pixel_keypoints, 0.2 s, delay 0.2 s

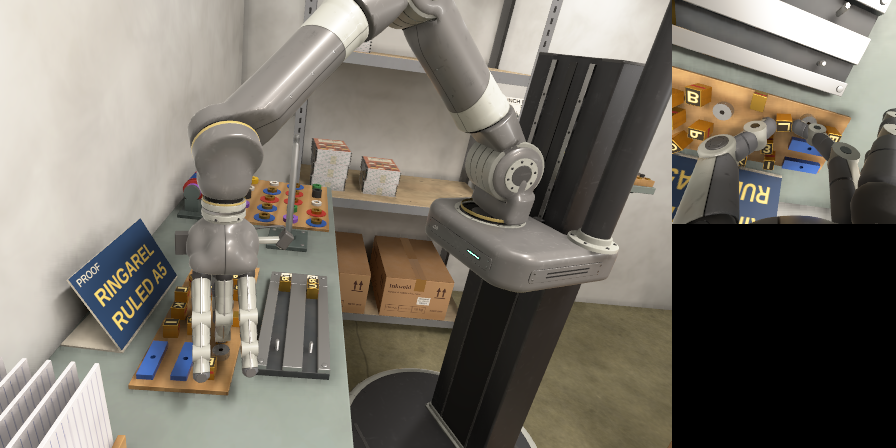R -178 152 661, -12 93 36, 28 38 -88, 20, tips 0 -22 175, 30 125 157, 0 20 178, -30 124 157. Base. Camera 463, 13 -91 -39

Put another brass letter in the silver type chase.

R389518488387619477387631501t500511496i500487510m500482493r500487510 B500500500
